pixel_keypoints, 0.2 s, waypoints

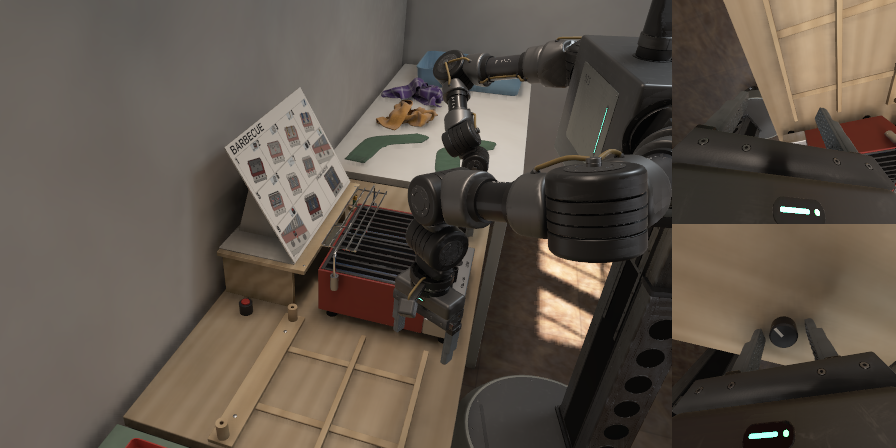R 377 7 1578, -2 84 54, -22 -53 82, 56. L 150 201 935, -2 84 54, -69 -40 60, 94. Base. Camera 859, 2 -84 -53

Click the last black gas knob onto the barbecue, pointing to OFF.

R633449500630509508623496492 L592590500 B500500500
